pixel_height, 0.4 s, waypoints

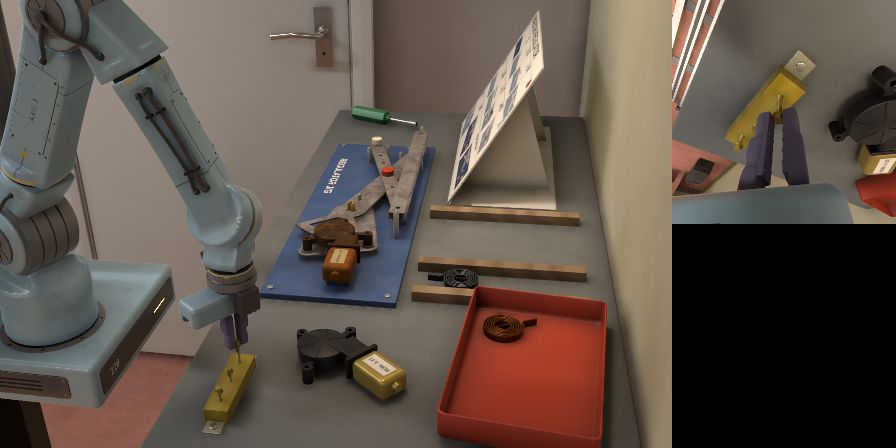R -167 674 976, 0 100 0, 76 0 65, 9. Base. Camera 727, -2 46 89, 100 4 0

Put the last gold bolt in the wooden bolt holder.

R238337050500500500491
